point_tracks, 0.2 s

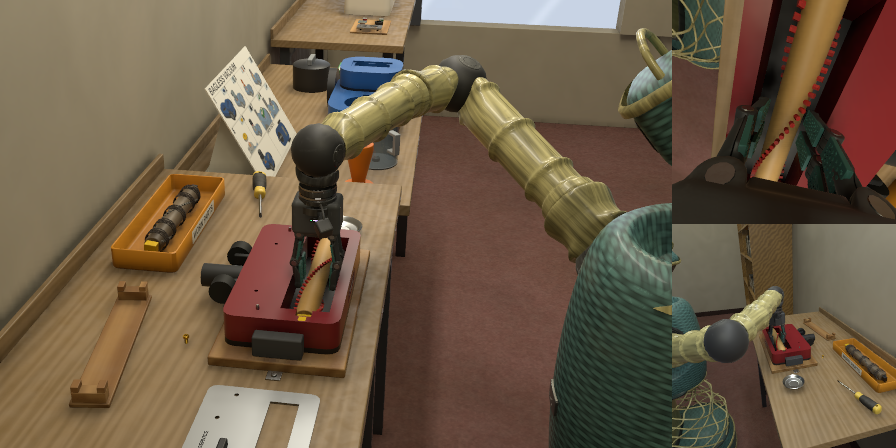R -32 87 1447, -1 89 45, -99 -7 11, 47. Camera 744, 2 -90 -44
0: (316.7, 210.8, 1.393)
1: (335.5, 274.1, 1.443)
2: (297.5, 271.1, 1.451)

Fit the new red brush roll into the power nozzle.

0: (316.8, 210.5, 1.392)
1: (339.3, 274.2, 1.442)
2: (293.7, 270.6, 1.451)
